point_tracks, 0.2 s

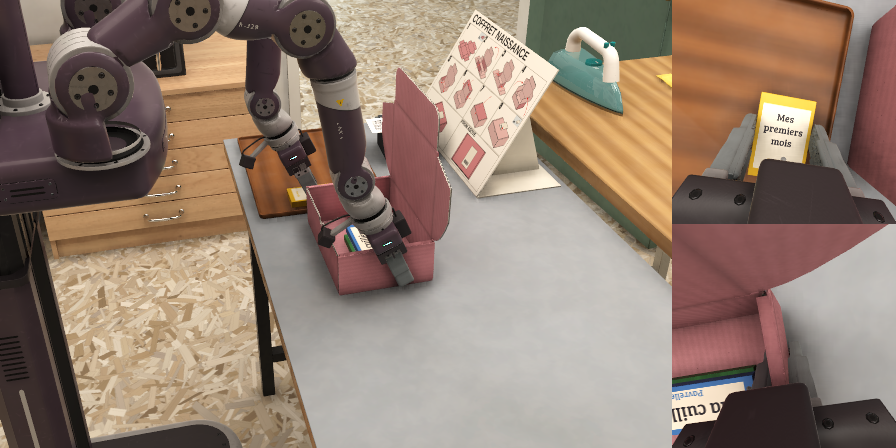R 115 87 1417, 40 73 55, 24 49 -84, 13. L -50 -74 1681, 41 73 55, 23 50 -84, 59. Base. Camera 1632, -2 -86 -52
0: (375.3, 222.5, 1.351)
1: (398.1, 267.9, 1.431)
2: (403.9, 278.3, 1.403)
10: (285.2, 141.5, 1.616)
11: (314.8, 196.1, 1.648)
12: (307.1, 178.5, 1.714)
base: (0.000, 0.000, 0.000)

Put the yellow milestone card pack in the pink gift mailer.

0: (375.0, 222.4, 1.351)
1: (398.9, 269.2, 1.427)
2: (403.1, 276.7, 1.407)
10: (284.9, 140.1, 1.614)
11: (314.1, 193.9, 1.650)
12: (307.2, 178.1, 1.709)
